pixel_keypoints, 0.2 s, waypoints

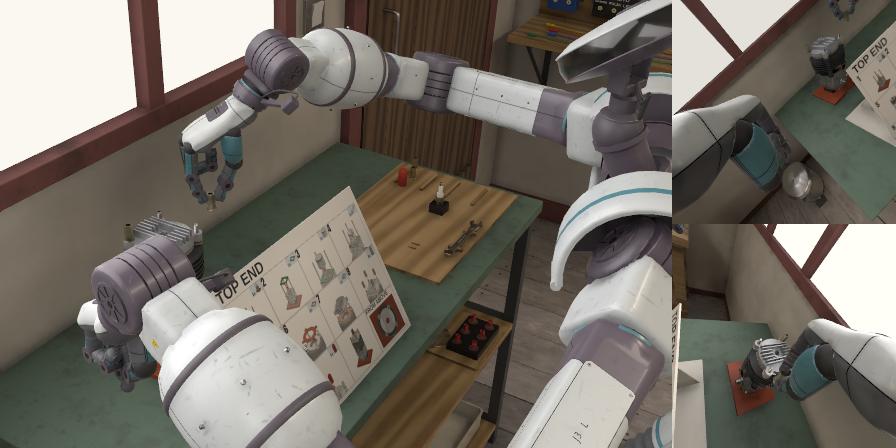R -215 -55 1509, -6 87 50, -96 9 -28, 0, tips 22 45 153, 24 73 155, 9 56 79. L -268 201 1114, -3 86 51, 67 40 -63, 0, tips 30 -55 100, 26 -61 154, 8 -55 93. Base. Camera 1038, 3 -86 -51

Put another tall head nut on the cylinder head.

R359364488366460489354461489t502510497i502488496m500500500 L280621500293740500285728500t500500500i500501500m500500500 B500500500
